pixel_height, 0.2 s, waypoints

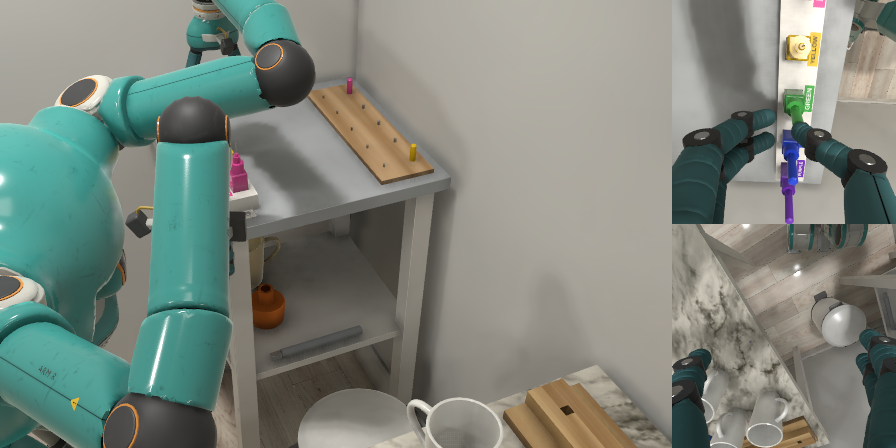R -133 656 705, 0 100 0, 0 0 100, 126, tips 0 -75 146, 12 74 147, -12 74 147. L -200 700 1315, 0 100 0, -91 0 -40, 14, tips 0 15 145, 12 -16 147, -12 -16 146. Base. Camera 847, 1 60 80, 100 -2 0

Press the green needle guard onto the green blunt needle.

R211304191 L216093140500500500501t500501501i500500500m500500500 B500500500
